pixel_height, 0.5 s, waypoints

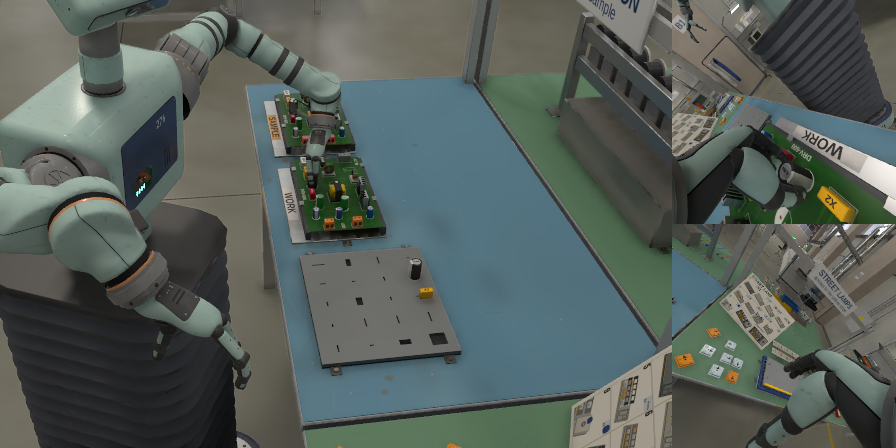R -123 618 563, 0 100 0, 96 0 -27, 81, tips 13 -10 103, 18 89 104, 3 90 105. L -15 989 1513, 0 100 0, 10 0 100, 21, tips 12 -16 105, 13 -62 105, 5 -37 62. Base. Camera 1040, 2 60 80, 100 -4 0

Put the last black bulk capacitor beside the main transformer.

R199362423500500500500 L324171087500500500501t500501500i499499500m500500501 B500500500
